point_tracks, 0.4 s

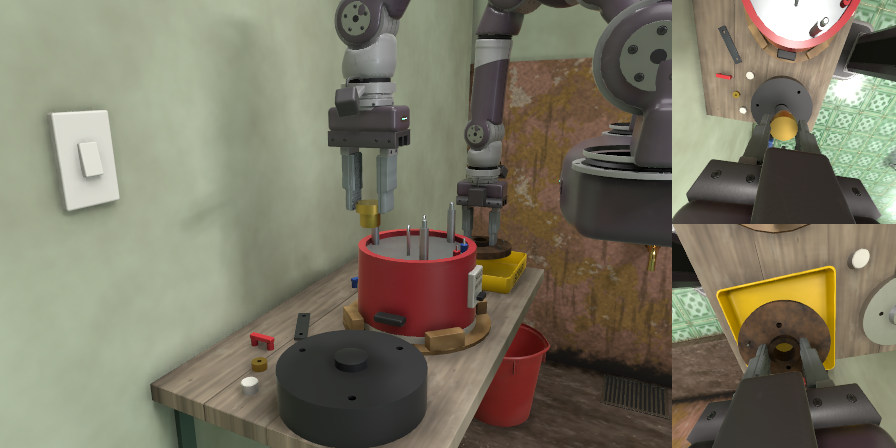R 310 30 1109, 3 97 25, -86 -10 50, 44. L 45 -30 683, 3 97 26, 87 10 -49, 36. Base. Camera 402, -3 -97 -25
0: (481.3, 181.6, 1.079)
1: (494.2, 238.4, 1.093)
2: (464.7, 235.1, 1.124)
10: (367.5, 107.5, 0.652)
11: (388.2, 201.9, 0.669)
12: (349.9, 198.5, 0.696)
base: (0.000, 0.000, 0.000)

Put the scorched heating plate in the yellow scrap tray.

0: (479.6, 194.1, 1.085)
1: (490.1, 250.1, 1.101)
2: (465.5, 247.1, 1.128)
10: (367.7, 107.3, 0.652)
11: (375.6, 200.7, 0.678)
12: (362.0, 199.4, 0.687)
